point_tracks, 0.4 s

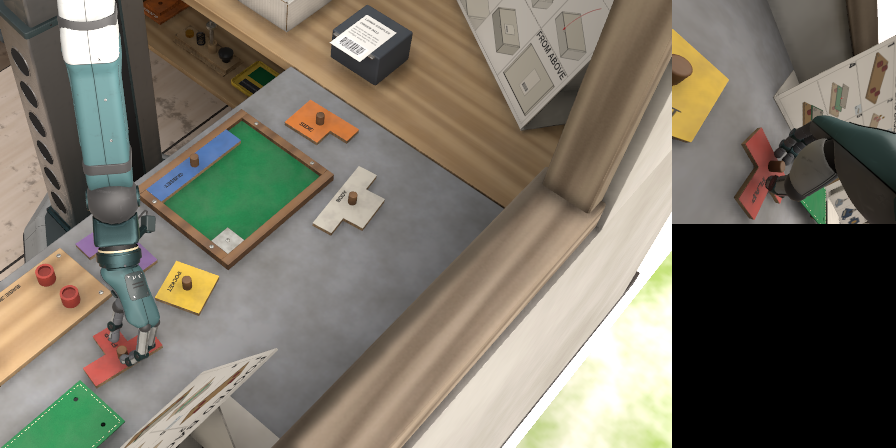R -328 186 1432, -42 74 53, 65 65 -40, 26, tips 15 26 125, 24 67 125, 6 68 126. Base. Camera 1311, 7 -60 -80
0: (146.1, 289.0, 1.369)
1: (113.7, 333.4, 1.441)
2: (130.4, 354.3, 1.422)
3: (0.015, 0.026, 0.125)
4: (0.024, 0.067, 0.125)
5: (0.006, 0.068, 0.126)
base: (0.000, 0.000, 0.000)

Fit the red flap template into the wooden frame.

0: (118.8, 303.2, 1.335)
1: (119.5, 331.0, 1.443)
2: (122.8, 356.9, 1.418)
